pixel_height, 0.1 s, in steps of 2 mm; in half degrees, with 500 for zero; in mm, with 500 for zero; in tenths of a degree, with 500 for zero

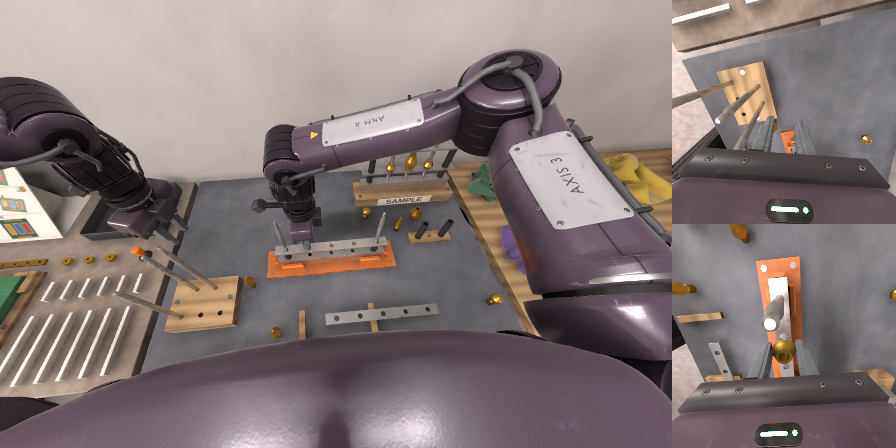R -77 519 296, 0 100 0, -10 0 100, 33. L -360 437 263, 0 100 0, 19 -1 98, 27. Base. Camera 1518, 0 83 55, 100 0 0

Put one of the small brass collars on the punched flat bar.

R306239496500500501468 L176232541 B500500500
